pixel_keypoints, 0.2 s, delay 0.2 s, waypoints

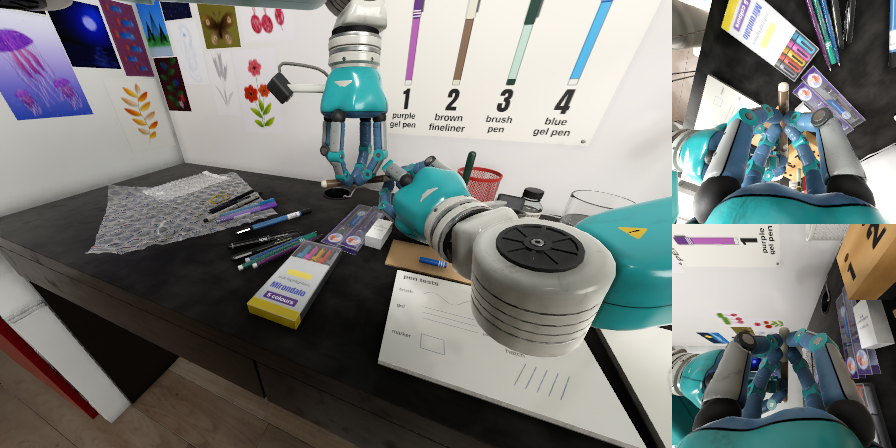R 87 -64 344, -20 -49 85, -69 68 24, 9, tips 0 -10 121, 12 0 123, 0 12 122, -10 0 121. L 22 -65 334, 0 91 41, -85 -21 49, 7, tips 0 9 120, 11 0 121, 0 -11 121, -10 0 121. Camera 252, 0 -87 -50

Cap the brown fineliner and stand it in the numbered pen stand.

R606491489561423495550439489t501522486i459503450m502459453r536504467 L507276488500427486512429495t500477483i462498460m501538461r537498461
